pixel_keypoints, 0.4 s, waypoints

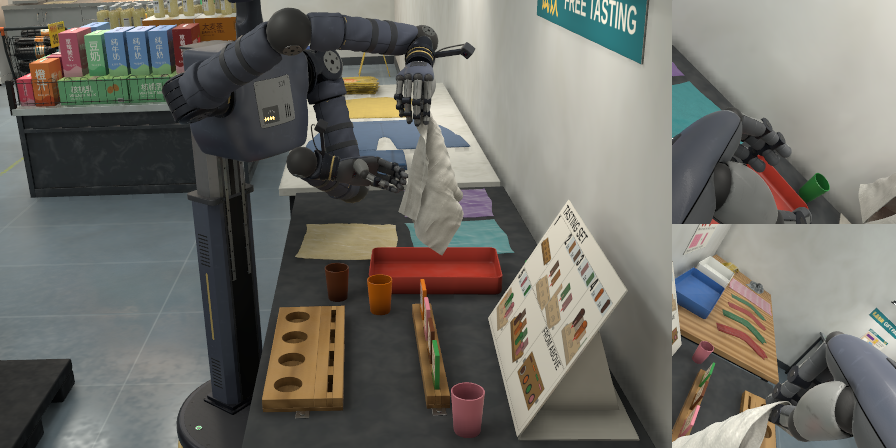R 178 -215 1638, -4 100 -8, -17 -9 -98, 0, tips 15 40 125, 22 48 125, 4 48 126, -12 47 121, -28 49 109. L 132 -101 1842, 72 44 -54, -68 28 -68, 51, tips 15 -14 124, 21 -80 126, 4 -80 125, -13 -80 122, -27 -82 109. Base. Camera 785, -4 -94 -35

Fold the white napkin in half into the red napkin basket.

R587257500586344500585341500t502522491i498490496m501494496r500500500l500500500 L527399496554437495575425498t500499500i500500500m500499500r500500500l500500499 B501500501
